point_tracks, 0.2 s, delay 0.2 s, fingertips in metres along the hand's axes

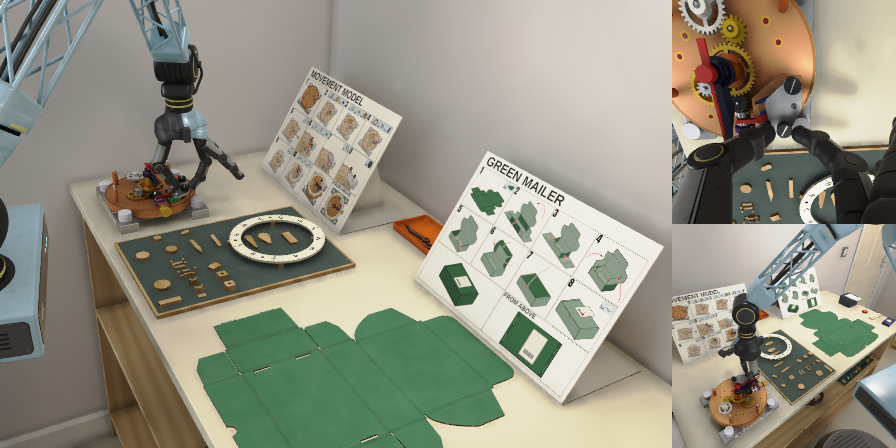R -351 -99 1665, -4 88 48, 91 -16 37, 19, tips 0 -22 176, 30 123 158, 0 19 178, -30 123 158. Base. Camera 804, 5 -88 -47
0: (180.1, 131.4, 1.607)
1: (174.9, 181.2, 1.658)
2: (191.5, 178.9, 1.672)
3 thumb: (0.000, -0.022, 0.176)
4 index: (0.030, 0.123, 0.158)
5 middle: (0.000, 0.019, 0.178)
6 ring: (-0.030, 0.123, 0.158)
base: (0.000, 0.000, 0.000)

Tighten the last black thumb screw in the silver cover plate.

0: (179.9, 132.1, 1.609)
1: (178.3, 180.9, 1.664)
2: (187.2, 180.7, 1.668)
3 thumb: (0.000, -0.005, 0.168)
4 index: (0.030, 0.117, 0.163)
5 middle: (0.000, -0.007, 0.166)
6 ring: (-0.030, 0.117, 0.163)
